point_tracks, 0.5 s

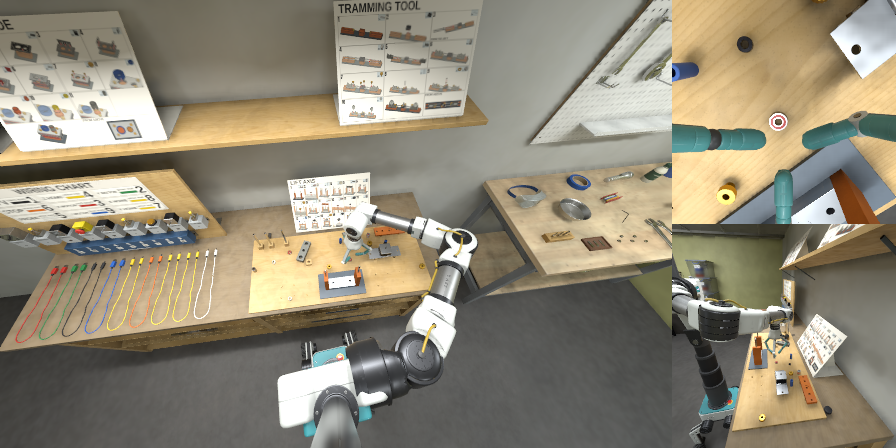R 77 161 1111, 1 54 84, 45 75 -48, 33, tips 0 -23 168, 20 12 167, -20 11 167. Base. Camera 1087, 0 -54 -84
0: (351.9, 244.2, 1.010)
1: (347.9, 251.1, 1.123)
2: (353.1, 259.8, 1.098)
3: (0.000, -0.023, 0.168)
4: (0.020, 0.012, 0.167)
5: (-0.020, 0.011, 0.167)
base: (0.000, 0.000, 0.000)

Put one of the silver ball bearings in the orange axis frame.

0: (350.7, 246.4, 1.030)
1: (346.9, 252.9, 1.144)
2: (352.0, 261.5, 1.118)
3: (0.000, -0.022, 0.167)
4: (0.020, 0.011, 0.167)
